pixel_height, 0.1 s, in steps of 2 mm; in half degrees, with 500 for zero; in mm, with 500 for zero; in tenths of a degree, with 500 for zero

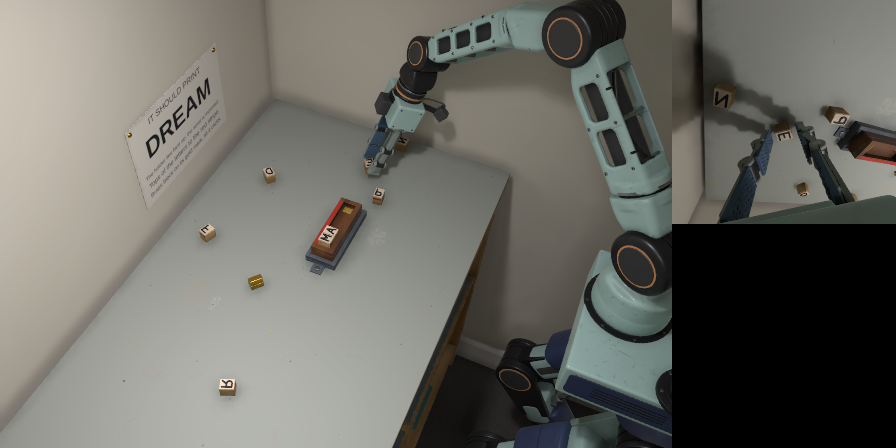R 90 1058 1088, -34 94 -4, 14 0 -99, 42. Base. Camera 1916, 1 76 65, 100 -1 0

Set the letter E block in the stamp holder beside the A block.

R372158427500500500497 B500500500
